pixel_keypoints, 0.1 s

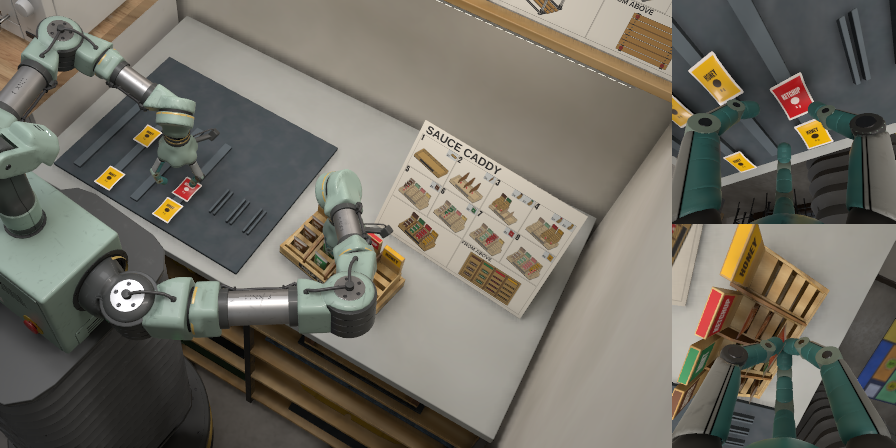R 29 77 1680, 10 60 79, -65 64 -41, 0, tips 0 -10 147, 6 4 146, -6 4 146. L -380 -120 1832, -14 50 85, 84 51 -16, 61, tips 0 39 147, 34 -19 147, -33 -19 147. Base. Camera 1575, 9 -54 -84

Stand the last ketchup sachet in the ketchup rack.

R506501501515545500509553500t500512494i486491491m514492491 L342383502358440502328413503t500500500i500500500m500500500 B500500500
